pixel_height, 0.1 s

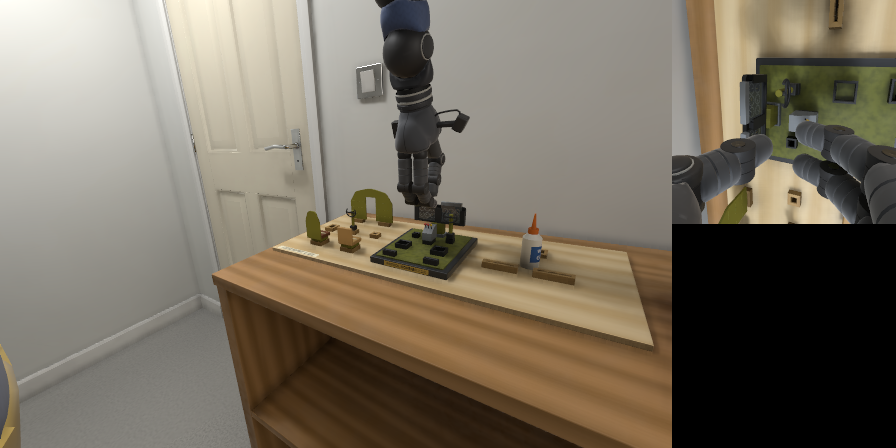R 177 143 612, 21 94 26, -61 34 -72, 17, tips 0 -21 176, 15 19 178, -15 19 178. Base. Camera 277, -2 30 95, 100 7 0

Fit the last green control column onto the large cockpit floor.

R401190135492498506501t500500500i500499500m500500500 B500500499
